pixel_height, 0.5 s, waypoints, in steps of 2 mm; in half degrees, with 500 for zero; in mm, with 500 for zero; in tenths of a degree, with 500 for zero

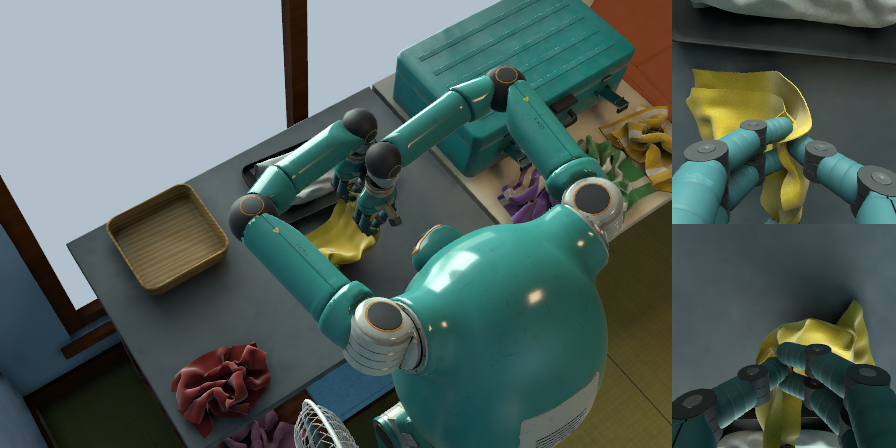R 114 1541 944, -3 100 -2, -86 -3 -52, 0, tips 0 -6 144, 12 3 145, -12 3 146. L 67 1540 1029, -4 100 0, 85 3 52, 0, tips 0 10 144, 12 -2 147, -12 -2 145. Base. Camera 2466, 2 85 52, 100 -2 0

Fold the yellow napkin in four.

R352221491t500521487i500485491m500481489 L329187492499500500500t500476487i500521489m500517491 B500500500
